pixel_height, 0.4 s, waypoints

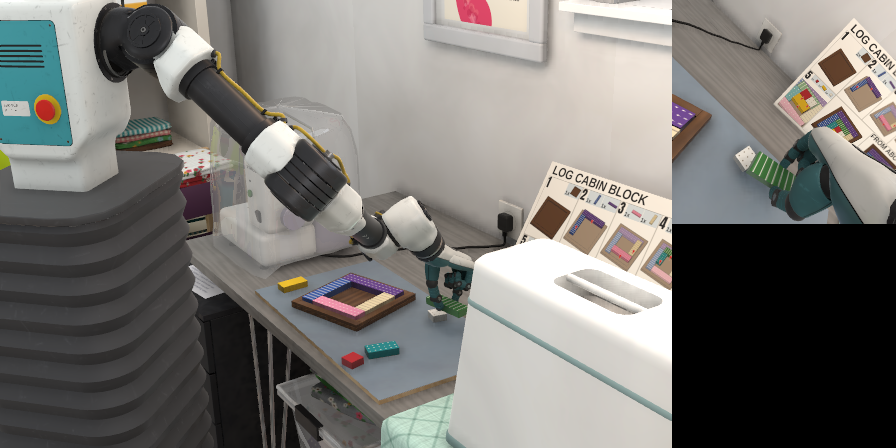R 173 768 1610, 1 100 0, 79 0 61, 13, tips 15 28 124, 15 67 125, 7 44 64, -10 41 58, -21 41 52. Base. Camera 841, -2 35 94, 100 5 0

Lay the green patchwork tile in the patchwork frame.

R400284073501491501487t501510498i502491497m500500499r500500500l500501499 B500500500
